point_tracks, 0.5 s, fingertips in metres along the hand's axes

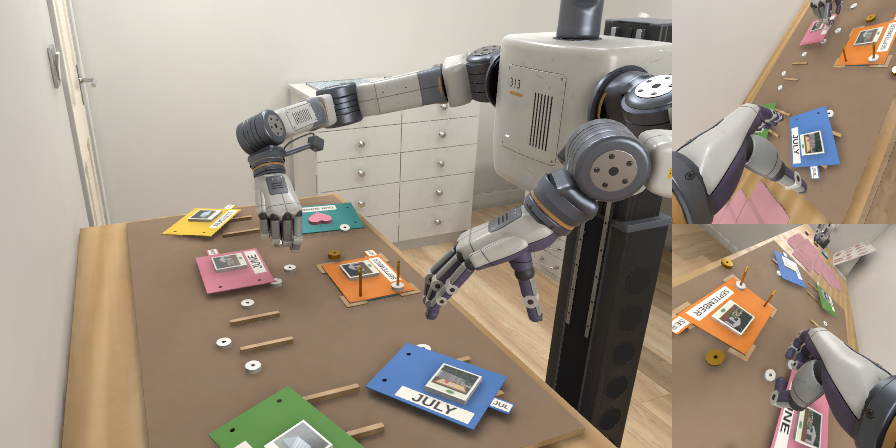R -86 45 1095, 2 92 38, 34 35 -87, 19, tips 17 23 106, 17 71 108, 6 43 74, -10 40 66, -21 39 59. L 179 100 717, 1 92 38, 97 8 -23, 96, tips 15 12 123, 21 -106 124, 4 -106 125, -13 -107 122, -28 -104 102. Base. Camera 518, -2 -92 -39
0: (285.0, 185.8, 1.049)
1: (285.4, 243.4, 1.112)
2: (291.2, 251.7, 1.078)
3 thumb: (0.017, 0.023, 0.106)
4 index: (0.017, 0.071, 0.108)
5 middle: (0.006, 0.043, 0.074)
6 ring: (-0.010, 0.040, 0.066)
7 little: (-0.021, 0.039, 0.059)
10: (492.2, 213.1, 0.671)
11: (533.5, 311.3, 0.703)
12: (434.7, 300.1, 0.730)
13 thumb: (0.015, 0.012, 0.123)
14 index: (0.021, -0.106, 0.124)
15 middle: (0.004, -0.106, 0.125)
16 ring: (-0.013, -0.107, 0.122)
17 little: (-0.028, -0.104, 0.102)
base: (0.000, 0.000, 0.000)

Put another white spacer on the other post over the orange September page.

0: (283.4, 191.5, 1.055)
1: (283.8, 248.4, 1.118)
2: (289.4, 256.7, 1.085)
4 index: (0.017, 0.071, 0.107)
10: (492.4, 213.2, 0.671)
11: (533.7, 311.4, 0.703)
12: (434.9, 300.3, 0.730)
